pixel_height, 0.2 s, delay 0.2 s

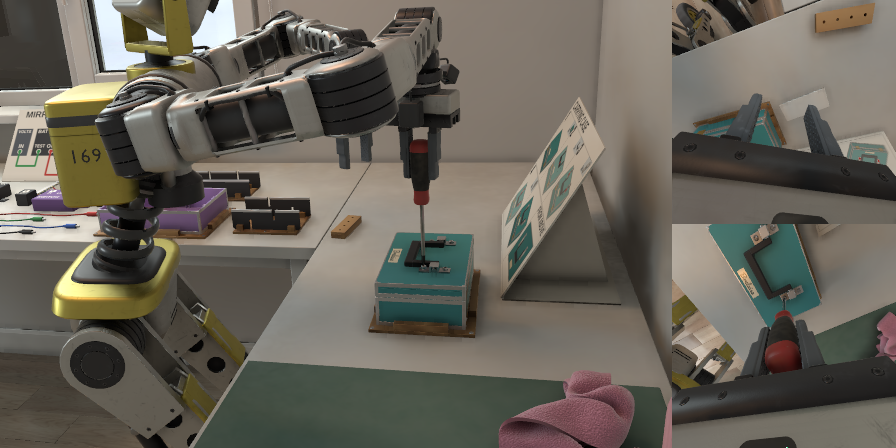R 111 303 1044, 1 100 1, 90 0 -44, 29. L 15 351 1316, 0 100 0, 68 0 73, 52. Base. Camera 552, -2 34 94, 100 6 0

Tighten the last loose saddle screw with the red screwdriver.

R420169250500391500471 L355158201 B500500500
